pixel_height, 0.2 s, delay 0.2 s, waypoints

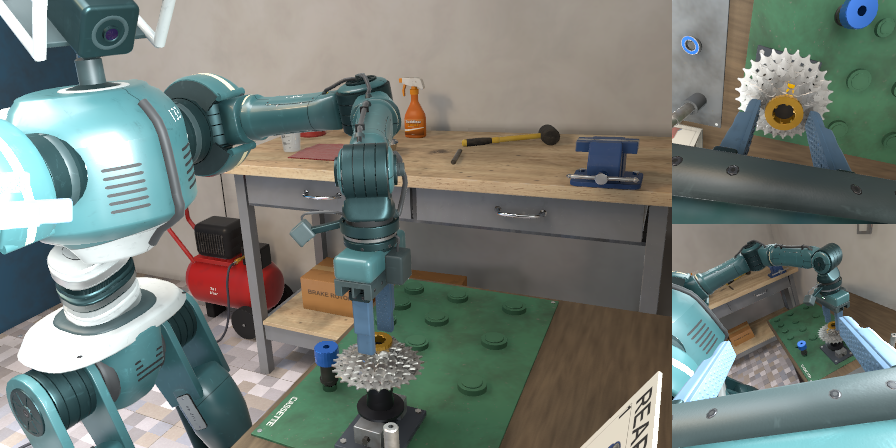R -297 146 554, 73 19 66, 66 6 -75, 110. L 21 385 672, 0 100 -1, 46 1 89, 49. Base. Camera 536, -3 33 94, 100 7 0

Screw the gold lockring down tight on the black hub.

R034195389 L375332150500394500500 B499500500
